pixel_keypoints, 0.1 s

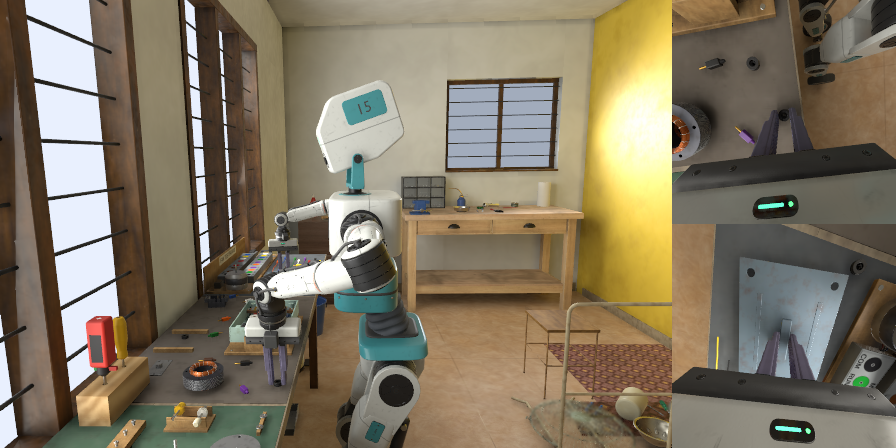R -233 233 2012, 2 99 16, -99 4 -9, 17. L -147 390 1123, 2 93 35, 100 -1 -4, 20. Base. Camera 576, -2 -99 -15

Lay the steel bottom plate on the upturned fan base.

R446530476449570475445570476 L438668500445728500437728499 B500500500
